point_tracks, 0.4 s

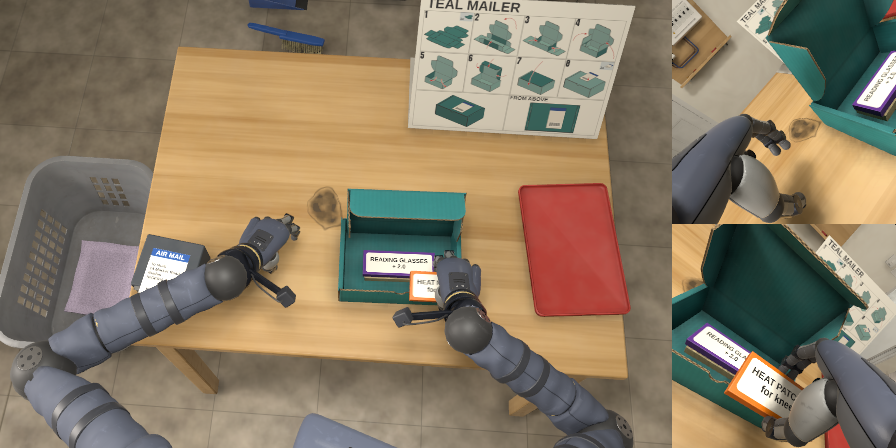R 198 115 1325, 1 26 97, 4 -96 26, 51, tips 15 12 124, 24 78 125, 7 78 126, -10 43 56, -22 42 50. L -104 50 1357, 9 24 97, -45 87 -18, 55, tips 15 -12 124, 24 -81 125, 6 -82 125, -10 -40 66, -22 -39 60. Base. Camera 2124, -1 -39 -92
0: (450.6, 272.2, 1.209)
1: (441.0, 303.6, 1.316)
2: (441.1, 266.1, 1.334)
3: (0.015, 0.012, 0.124)
4: (0.024, 0.078, 0.125)
5: (0.007, 0.078, 0.126)
6: (-0.010, 0.043, 0.056)
7: (-0.022, 0.042, 0.050)
10: (269.7, 234.9, 1.241)
11: (271.5, 266.5, 1.350)
12: (289.7, 232.1, 1.364)
13: (0.015, -0.012, 0.124)
14: (0.024, -0.081, 0.125)
15: (0.006, -0.082, 0.125)
16: (-0.010, -0.040, 0.066)
17: (-0.022, -0.039, 0.060)
base: (0.000, 0.000, 0.000)

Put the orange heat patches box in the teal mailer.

0: (415.5, 259.0, 1.221)
1: (409.3, 286.8, 1.330)
2: (409.7, 257.5, 1.344)
3: (0.016, 0.024, 0.123)
4: (0.023, 0.073, 0.125)
5: (0.006, 0.071, 0.124)
7: (-0.021, 0.042, 0.050)
10: (269.8, 235.0, 1.241)
11: (271.6, 266.5, 1.350)
12: (289.7, 232.3, 1.364)
13: (0.015, -0.013, 0.124)
17: (-0.021, -0.039, 0.060)
